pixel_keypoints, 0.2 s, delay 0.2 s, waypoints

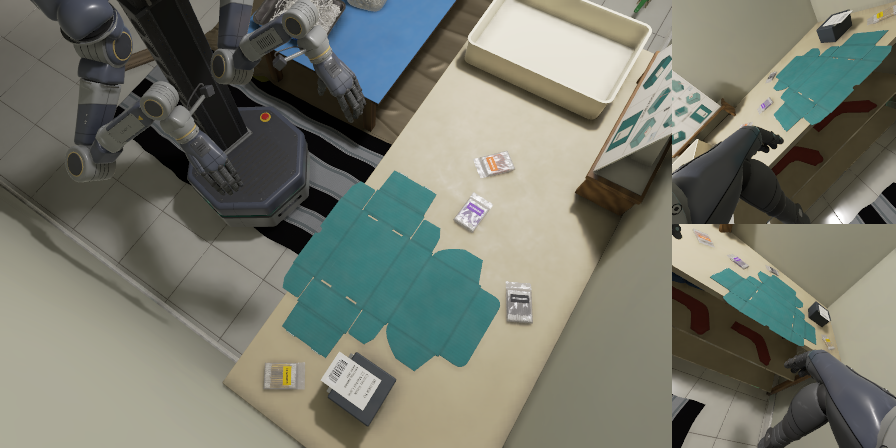R -290 -138 1219, 7 36 93, 70 65 -30, 96, tips 15 -12 123, 21 106 124, 4 106 125, -13 107 122, -28 104 102. L 1 -315 1244, 7 36 93, -70 -65 30, 96, tips 15 12 123, 21 -106 124, 4 -106 125, -13 -107 122, -28 -104 102. Base. Camera 1194, -7 -36 -93

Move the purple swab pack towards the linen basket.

R373387501374402501402443501 L496279500484304500515342500 B600450557
